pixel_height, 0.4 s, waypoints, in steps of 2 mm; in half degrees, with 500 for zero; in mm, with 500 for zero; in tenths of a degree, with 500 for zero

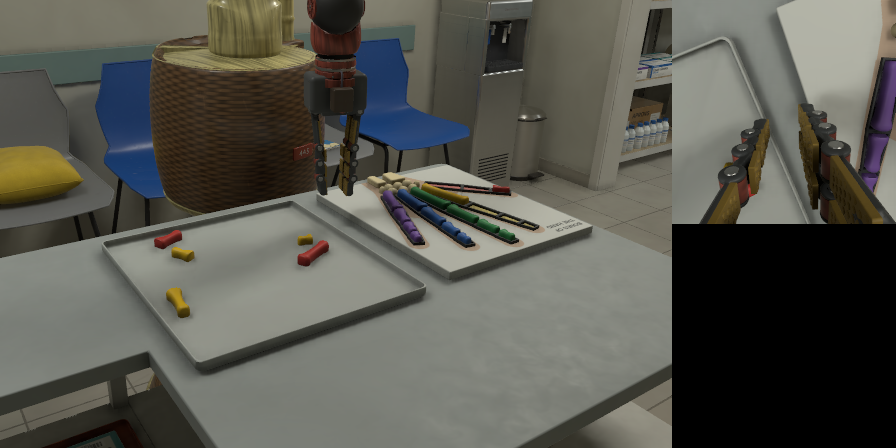R 6 391 1061, 1 100 0, 96 -1 28, 27. Base. Camera 1289, 1 40 91, 100 -2 0

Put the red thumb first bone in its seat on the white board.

R251190448500551501500 B500500500
